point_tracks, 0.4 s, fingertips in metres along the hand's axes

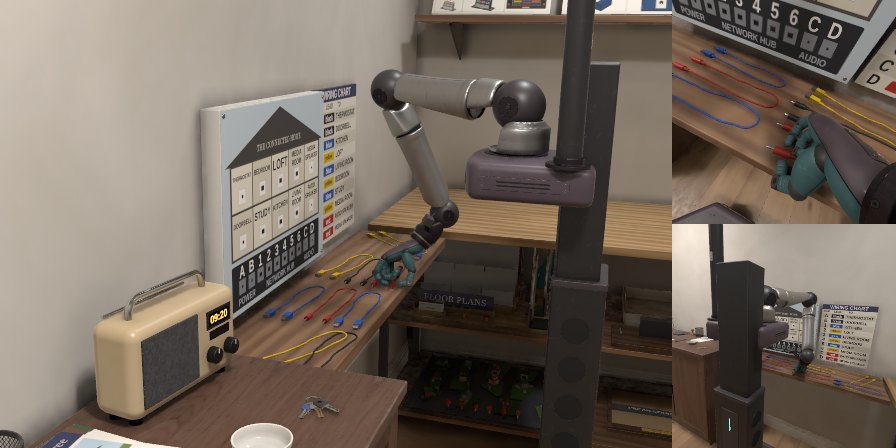R 146 166 1981, -11 98 -15, -97 -7 24, 12, tips 17 28 106, 17 67 108, 6 43 74, -10 40 66, -21 39 60. Base. Camera 624, 1 -97 -24
0: (396.2, 241.5, 1.999)
1: (398.1, 288.1, 1.977)
2: (385.7, 287.0, 1.985)
3 thumb: (0.017, 0.028, 0.106)
4 index: (0.017, 0.067, 0.108)
5 middle: (0.006, 0.043, 0.074)
6 ring: (-0.010, 0.040, 0.066)
7 little: (-0.021, 0.039, 0.060)
base: (0.000, 0.000, 0.000)

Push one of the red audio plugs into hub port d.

0: (396.2, 241.7, 1.999)
1: (396.6, 288.1, 1.978)
2: (387.1, 287.3, 1.984)
3 thumb: (0.017, 0.033, 0.106)
4 index: (0.018, 0.062, 0.108)
6 ring: (-0.010, 0.040, 0.065)
